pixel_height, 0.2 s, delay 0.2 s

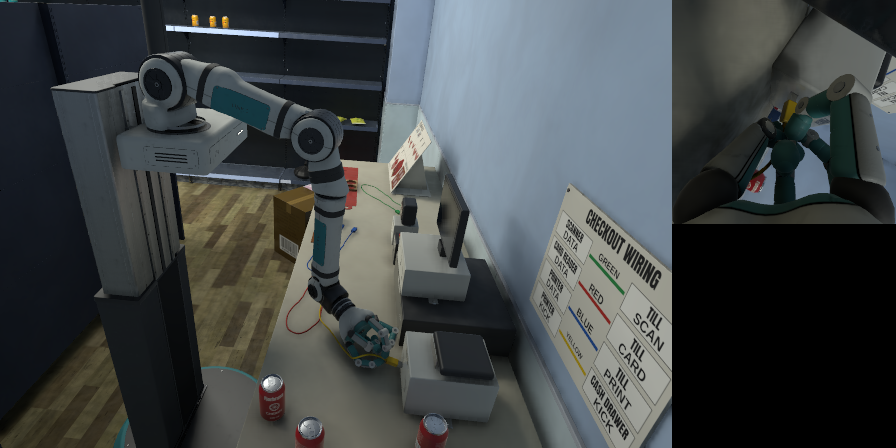R 155 717 695, 61 26 -75, -22 -86 -47, 23, tips 0 23 111, 19 -10 106, 5 9 131, 15 -19 77, -9 -4 132. Base. Camera 760, 2 46 89, 100 -5 0

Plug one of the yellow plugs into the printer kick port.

R386361042500494500501t500502498i500500500m501498500r499500504l501501499 B500500500
